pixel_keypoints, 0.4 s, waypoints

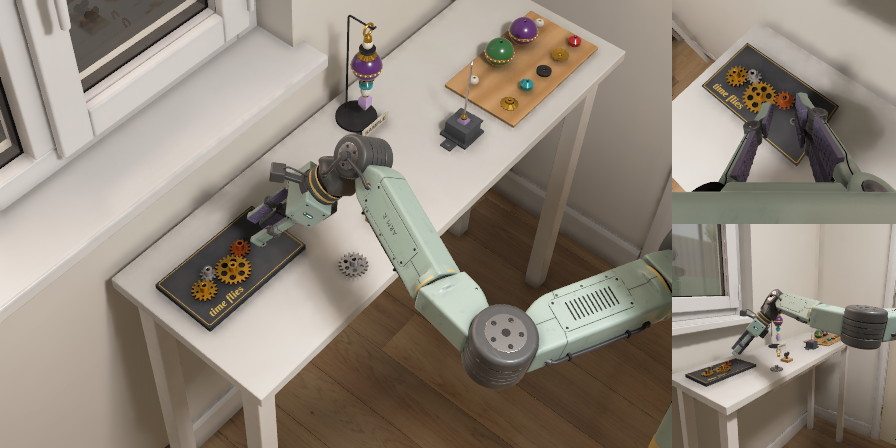R -121 6 1850, -66 43 61, 6 -78 62, 29. Camera 1541, 1 -62 -79

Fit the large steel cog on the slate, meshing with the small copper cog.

R568475501517541501518506501
